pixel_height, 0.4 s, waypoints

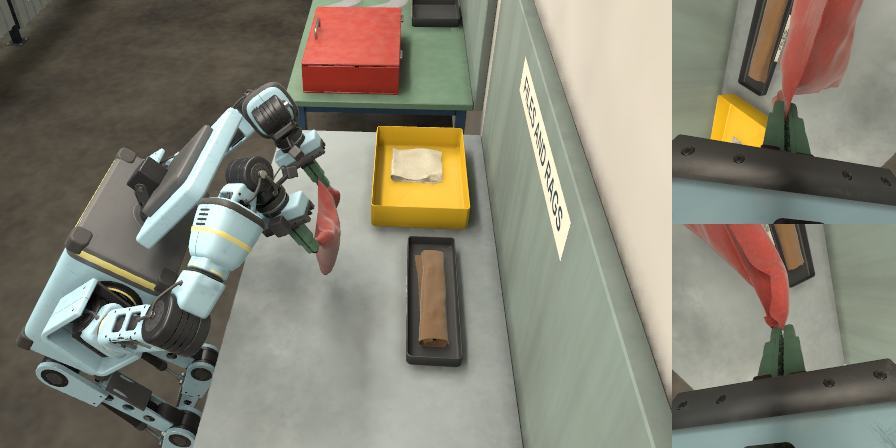R -75 926 1005, 52 85 -4, 83 -52 -18, 3. L -55 962 1264, 52 85 -10, -85 52 -7, 3. Base. Camera 1276, -2 65 76, 100 3 0

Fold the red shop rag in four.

R311245341493491500503 L325167338514511499497 B500500500
